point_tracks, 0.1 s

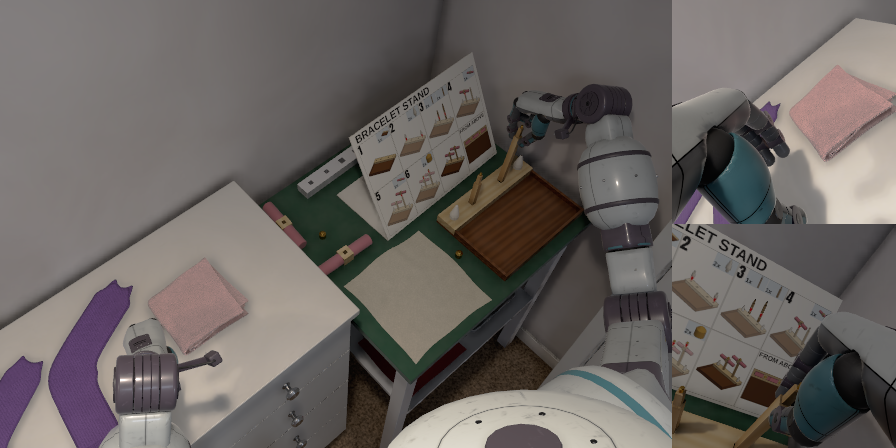R 436 -210 1528, -13 50 86, -55 -75 36, 1, tips 21 42 153, 24 71 155, 9 56 79. L -308 256 1149, 0 55 83, 52 71 -48, 60, tips 21 -18 153, 30 -98 154, 6 -98 154. Base. Camera 1364, 0 -55 -83
0: (537.5, 101.7, 1.425)
1: (520.3, 138.0, 1.524)
2: (514.6, 131.9, 1.532)
3: (0.021, 0.042, 0.153)
4: (0.024, 0.071, 0.155)
5: (0.009, 0.056, 0.079)
10: (146.7, 338.3, 1.049)
11: (172.1, 383.8, 1.129)
12: (154.9, 347.3, 1.168)
13: (0.021, -0.018, 0.153)
14: (0.030, -0.098, 0.154)
15: (0.006, -0.098, 0.154)
base: (0.000, 0.000, 0.000)

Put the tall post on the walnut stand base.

0: (536.8, 103.6, 1.430)
1: (519.6, 139.6, 1.529)
2: (514.1, 133.7, 1.536)
3: (0.022, 0.054, 0.149)
4: (0.026, 0.059, 0.151)
5: (0.009, 0.055, 0.080)
10: (146.6, 338.3, 1.049)
11: (172.0, 383.9, 1.130)
12: (154.8, 347.3, 1.168)
